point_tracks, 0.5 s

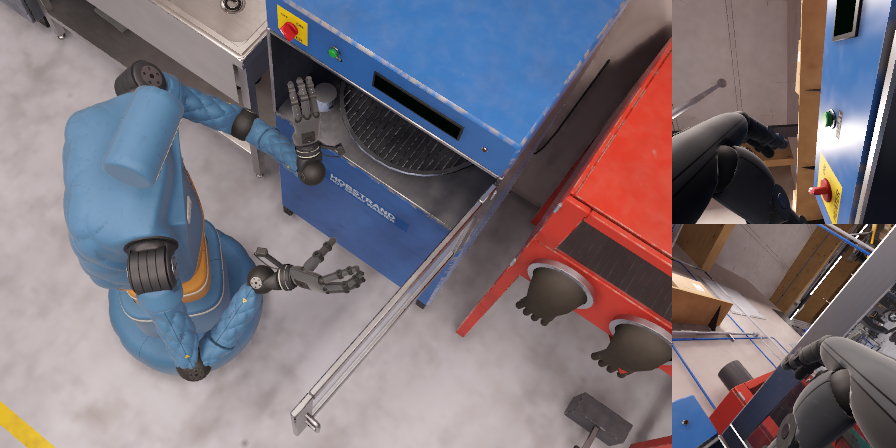R 18 79 1729, 81 -58 8, 48 60 -64, 96, tips 17 -13 122, 29 106 124, 6 107 125, -18 107 121. L -82 -336 1810, -24 -97 6, -12 9 99, 94, tips 17 9 123, 29 -101 125, 6 -103 125, -18 -103 121. Camera 2779, 4 -37 -93
0: (301.5, 285.4, 1.720)
1: (330.9, 241.1, 1.766)
2: (354.8, 271.5, 1.692)
3: (0.017, -0.013, 0.122)
4: (0.029, 0.106, 0.124)
5: (0.006, 0.107, 0.125)
6: (-0.018, 0.107, 0.121)
10: (313.8, 134.5, 1.803)
11: (300.6, 94.3, 1.866)
12: (303.9, 81.9, 1.753)
13: (0.017, 0.009, 0.123)
14: (0.029, -0.101, 0.125)
15: (0.006, -0.103, 0.125)
16: (-0.018, -0.103, 0.121)

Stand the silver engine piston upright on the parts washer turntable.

0: (301.5, 285.3, 1.720)
1: (330.9, 241.1, 1.766)
2: (354.7, 271.5, 1.692)
10: (311.5, 129.9, 1.840)
11: (307.2, 103.2, 1.942)
12: (303.9, 77.8, 1.837)
13: (0.017, 0.009, 0.124)
14: (0.029, -0.104, 0.125)
